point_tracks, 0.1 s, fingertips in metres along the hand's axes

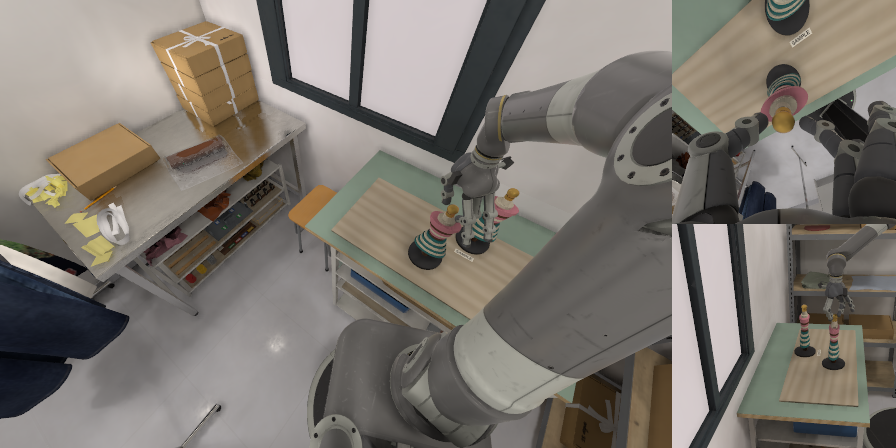R 331 -45 719, 0 56 83, 30 79 -53, 42, tips 0 -34 176, 30 113 167, 0 31 177, -30 108 169. Base. Camera 868, 0 -56 -83
0: (471.8, 176.6, 0.620)
1: (447.1, 198.7, 0.736)
2: (459.1, 215.5, 0.703)
3 thumb: (0.000, -0.034, 0.176)
4 index: (0.030, 0.113, 0.167)
5 middle: (0.000, 0.031, 0.177)
6 ring: (-0.030, 0.108, 0.169)
base: (0.000, 0.000, 0.000)

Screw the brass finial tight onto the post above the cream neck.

0: (472.3, 175.7, 0.618)
1: (446.6, 197.0, 0.736)
2: (460.4, 216.1, 0.698)
3 thumb: (0.000, -0.040, 0.176)
4 index: (0.030, 0.123, 0.158)
5 middle: (0.000, 0.038, 0.178)
6 ring: (-0.030, 0.123, 0.158)
